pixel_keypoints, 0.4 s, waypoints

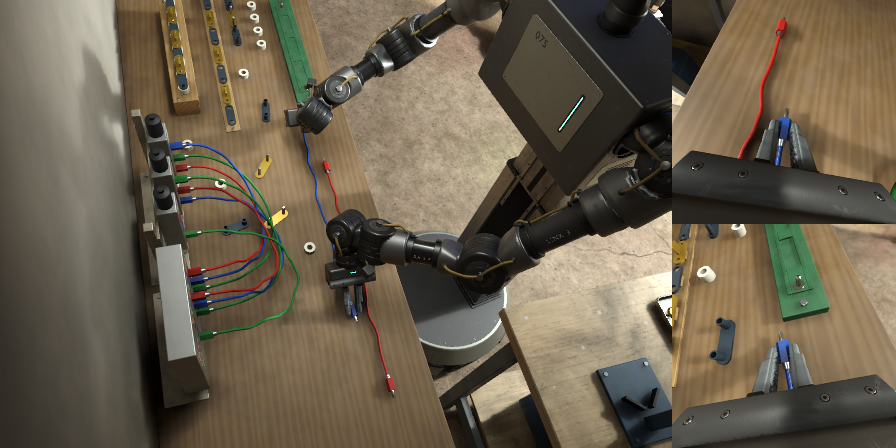R -105 -312 1594, -24 -18 95, 96 -16 21, 16. L 41 201 1326, 8 92 38, -96 17 -21, 16. Base. Camera 2125, 10 -48 -87

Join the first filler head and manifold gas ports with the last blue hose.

R473313450456317451463317451 L518536446512609446520608444 B500500500
